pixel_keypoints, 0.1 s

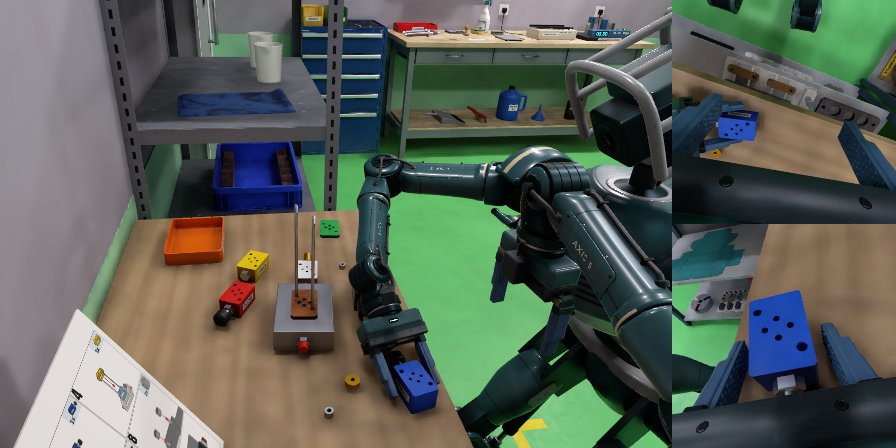R 128 267 835, 32 83 -46, -93 16 -34, 68. L 269 137 728, -3 88 48, 30 46 -83, 110. Base. Camera 646, 3 -88 -48

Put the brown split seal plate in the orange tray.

R548632500597720500551741500 L702534500 B500500500
